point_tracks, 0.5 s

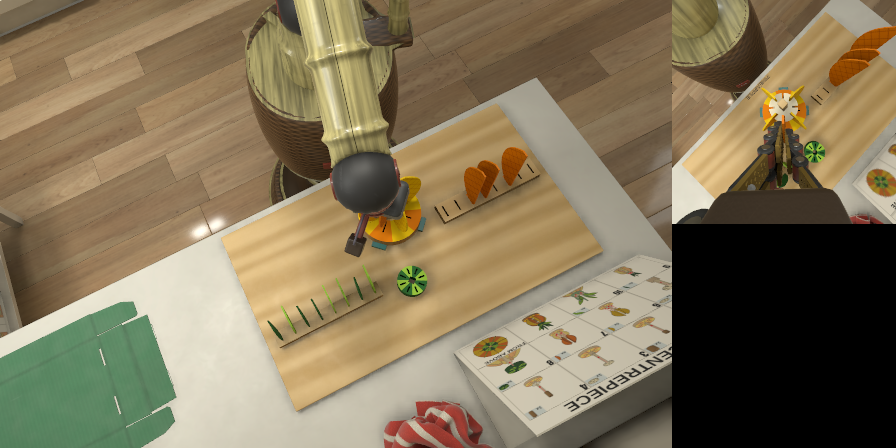R 80 -32 889, 16 8 98, 94 28 -17, 2. Camera 1028, -8 -33 -94
0: (375.4, 195.7, 0.771)
1: (375.0, 202.8, 0.891)
2: (387.1, 206.3, 0.887)

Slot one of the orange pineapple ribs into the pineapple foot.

0: (375.2, 200.3, 0.791)
1: (375.4, 207.3, 0.910)
2: (386.2, 210.4, 0.907)
